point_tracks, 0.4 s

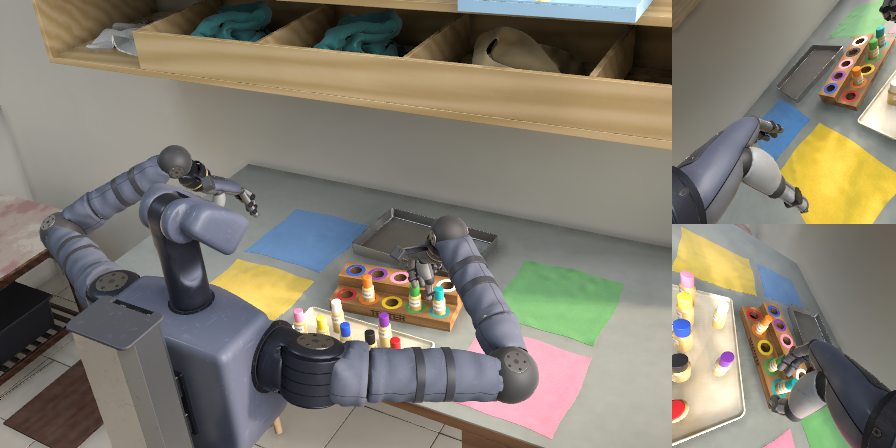R 189 140 1654, 10 85 52, -32 -47 82, 38, tips 15 21 124, 24 73 125, 6 73 125, -10 40 66, -22 39 59. L -242 -6 1805, 10 85 52, -77 39 -50, 96, tips 15 12 123, 21 -106 124, 4 -106 125, -13 -107 122, -28 -104 102. Base. Camera 1128, -10 -85 -52
0: (419.8, 241.2, 1.591)
1: (427.7, 294.6, 1.630)
2: (416.6, 280.4, 1.677)
3: (0.015, 0.021, 0.124)
4: (0.024, 0.073, 0.125)
5: (0.006, 0.073, 0.125)
6: (-0.010, 0.040, 0.066)
7: (-0.022, 0.039, 0.059)
10: (224.1, 176.0, 1.743)
11: (211.9, 230.3, 1.776)
12: (253.1, 211.3, 1.834)
13: (0.015, 0.012, 0.123)
14: (0.021, -0.106, 0.124)
15: (0.004, -0.106, 0.125)
16: (-0.013, -0.107, 0.122)
17: (-0.028, -0.104, 0.102)
base: (0.000, 0.000, 0.000)

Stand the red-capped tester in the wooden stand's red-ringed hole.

0: (401.8, 261.0, 1.540)
1: (410.2, 315.9, 1.578)
2: (399.2, 300.6, 1.626)
3: (0.015, 0.020, 0.124)
7: (-0.021, 0.039, 0.059)
10: (224.1, 176.0, 1.744)
11: (211.9, 230.3, 1.776)
12: (253.1, 211.3, 1.834)
